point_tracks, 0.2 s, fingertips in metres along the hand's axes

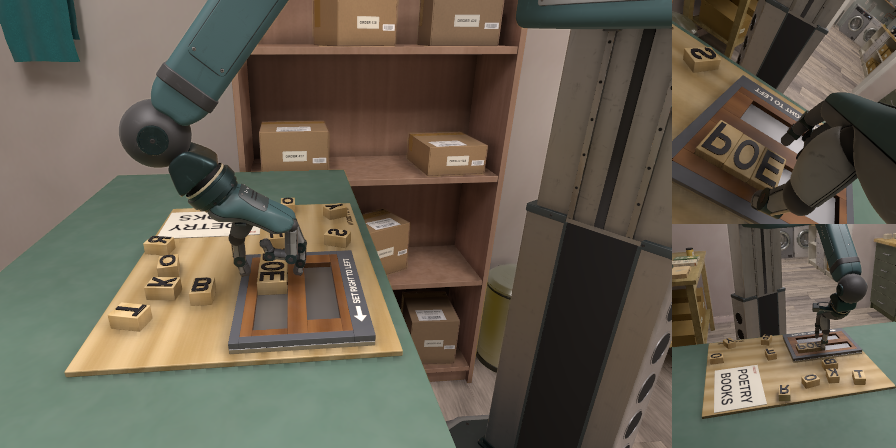R -92 61 628, -1 84 55, 100 -1 3, 39, tips 15 10 124, 15 84 126, 6 44 71. Base. Camera 359, 0 -92 -39
0: (263.7, 192.3, 0.563)
1: (249.7, 266.4, 0.627)
2: (291.5, 265.7, 0.629)
3 thumb: (0.015, 0.010, 0.124)
4 index: (0.015, 0.084, 0.126)
5 middle: (0.006, 0.044, 0.071)
base: (0.000, 0.000, 0.000)

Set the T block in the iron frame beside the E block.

0: (261.8, 188.7, 0.552)
1: (244.5, 259.5, 0.623)
2: (286.7, 262.8, 0.622)
4 index: (0.015, 0.085, 0.126)
5 middle: (0.006, 0.044, 0.074)
